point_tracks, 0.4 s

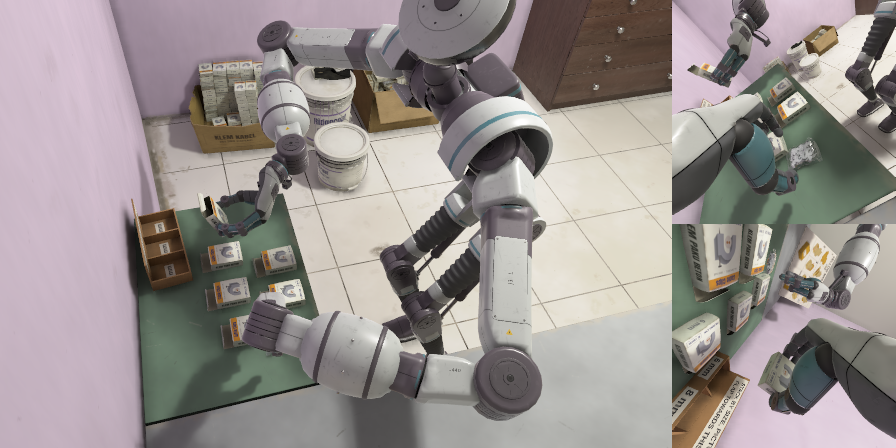R -285 -16 1433, -94 32 -9, 30 72 -63, 62, tips 22 15 153, 29 98 154, 6 98 154. L -141 255 1330, -4 67 74, 20 73 -65, 44, tips 21 -14 150, 22 -102 152, 9 -55 93. Base. Camera 2036, 3 -67 -74
0: (267.0, 201.4, 1.444)
1: (218.5, 205.2, 1.459)
2: (224.3, 228.4, 1.408)
3: (0.022, 0.015, 0.153)
4: (0.029, 0.098, 0.154)
5: (0.006, 0.098, 0.154)
10: (272.4, 303.5, 1.241)
11: (276.3, 344.8, 1.309)
12: (272.7, 321.1, 1.350)
13: (0.021, -0.014, 0.150)
14: (0.022, -0.102, 0.152)
15: (0.009, -0.055, 0.093)
base: (0.000, 0.000, 0.000)

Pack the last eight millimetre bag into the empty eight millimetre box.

0: (266.9, 201.5, 1.444)
1: (219.0, 207.3, 1.455)
2: (223.7, 226.3, 1.413)
3: (0.022, 0.029, 0.152)
4: (0.029, 0.090, 0.154)
5: (0.007, 0.092, 0.153)
10: (276.7, 312.6, 1.281)
11: (278.9, 352.3, 1.349)
12: (278.6, 328.7, 1.392)
14: (0.022, -0.101, 0.150)
